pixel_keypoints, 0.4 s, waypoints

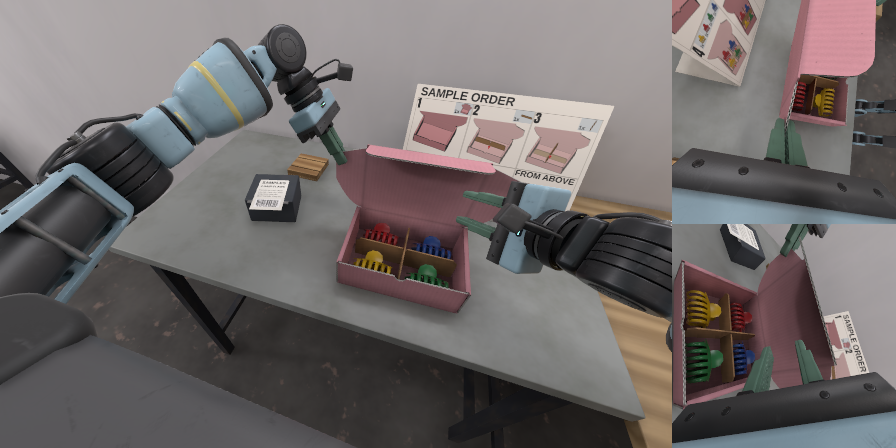R 217 -25 440, -32 -31 90, 15 -95 -27, 32. L 11 -139 561, 51 70 50, -32 69 -65, 2. Base. Head 19 46. Camera 1338, 0 -70 -72

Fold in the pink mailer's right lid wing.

R777465407671506412676459466 L472319500503402503506396496 B500500500
